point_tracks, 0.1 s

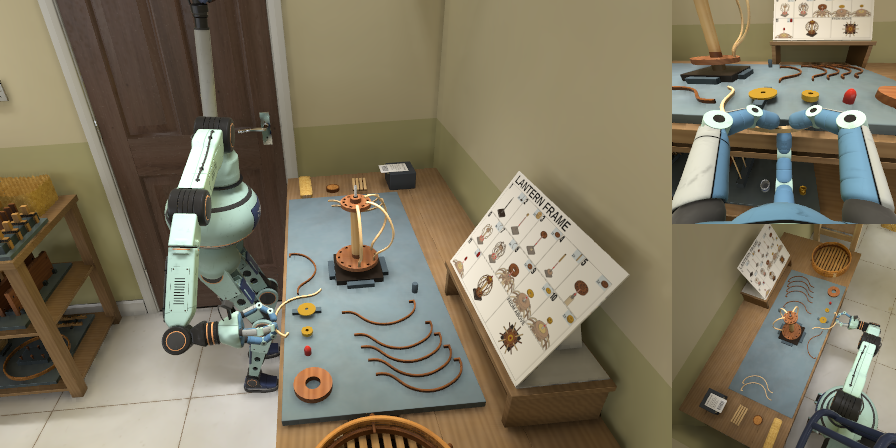R -156 264 1169, 99 -13 11, 17 87 -47, 14, tips 0 -14 133, 13 8 133, -13 8 133. Base. Camera 851, -5 -85 -52
0: (230.1, 329.8, 1.155)
1: (275.4, 316.6, 1.177)
2: (276.7, 329.0, 1.161)
3: (0.000, -0.014, 0.133)
4: (0.013, 0.008, 0.133)
5: (-0.013, 0.008, 0.133)
base: (0.000, 0.000, 0.000)

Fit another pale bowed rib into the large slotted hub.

0: (230.1, 329.8, 1.155)
1: (275.6, 318.0, 1.175)
2: (276.6, 327.7, 1.163)
3: (0.000, -0.011, 0.133)
4: (0.009, 0.005, 0.133)
5: (-0.013, 0.007, 0.133)
